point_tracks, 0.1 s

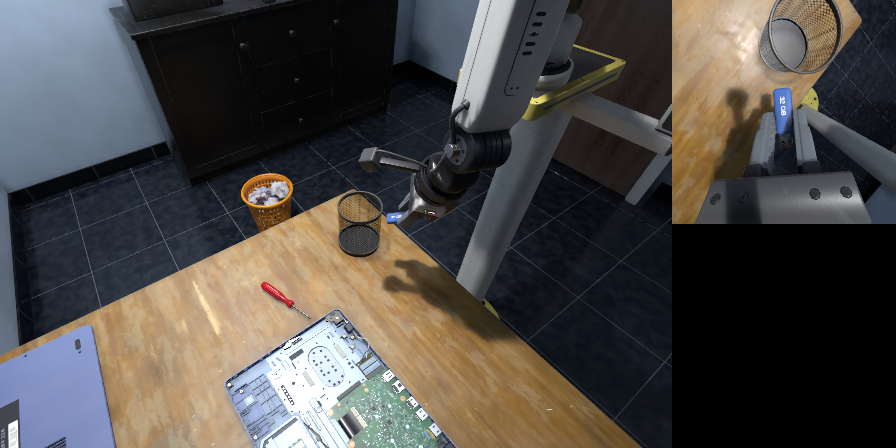R 112 -17 590, -26 38 89, 15 -90 42, 17. Camera 551, -2 -69 -72
0: (443.8, 175.7, 0.484)
1: (404.1, 222.6, 0.583)
2: (405.7, 202.4, 0.598)

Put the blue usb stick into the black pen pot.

0: (423.7, 154.8, 0.480)
1: (398.1, 207.1, 0.581)
2: (398.9, 196.5, 0.590)
